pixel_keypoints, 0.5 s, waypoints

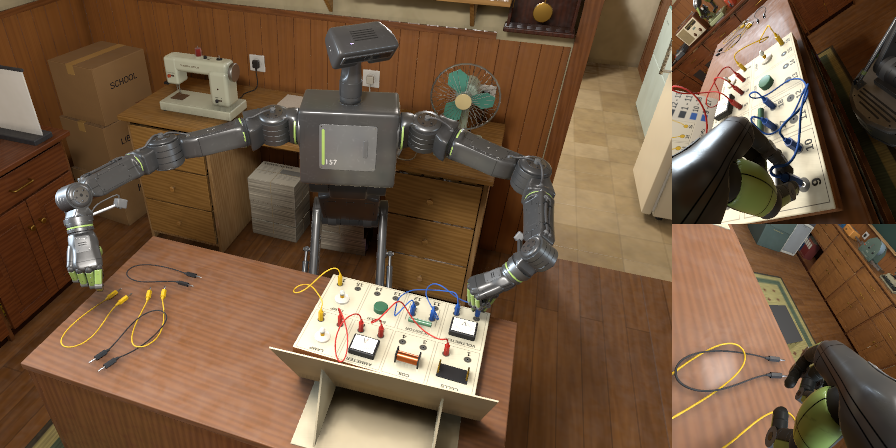R -581 150 1349, -1 81 58, 35 55 -76, 12, tips 17 28 106, 17 67 107, 6 43 74, -10 41 66, -21 39 60. L 363 213 1392, -2 82 58, 100 6 -6, 0, tips 15 -35 124, 16 -56 126, 7 -45 63, -10 -42 56, -22 -42 51. Base. Camera 1827, 1 -82 -58

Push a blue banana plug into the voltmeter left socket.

R254532500266585498266594502t500499500i500500500m500500500r500500500l500500500 L648573504642627504637626504t503476491i505526488m500499500r500500500l501501501 B500500500
